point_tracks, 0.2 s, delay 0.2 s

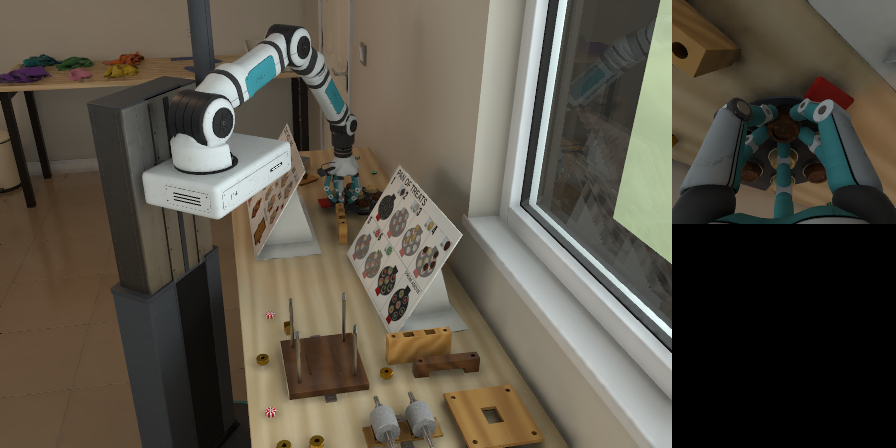R 23 -88 2089, 0 89 46, 15 -45 88, 36, tips 0 -26 147, 24 -8 147, 15 21 147, -16 21 147, -25 -9 147. Base. Camera 1773, 0 -89 -46
0: (342.1, 162.4, 2.034)
1: (340.8, 200.0, 2.064)
2: (343.2, 192.9, 2.114)
3: (0.000, -0.026, 0.147)
4: (0.024, -0.008, 0.147)
5: (0.015, 0.021, 0.147)
6: (-0.016, 0.021, 0.147)
7: (-0.025, -0.009, 0.147)
base: (0.000, 0.000, 0.000)

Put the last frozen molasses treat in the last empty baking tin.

0: (342.1, 163.6, 2.036)
1: (340.7, 201.3, 2.065)
2: (343.3, 193.7, 2.117)
3: (0.000, -0.028, 0.146)
4: (0.026, -0.009, 0.147)
5: (0.017, 0.023, 0.147)
6: (-0.017, 0.023, 0.147)
7: (-0.027, -0.009, 0.147)
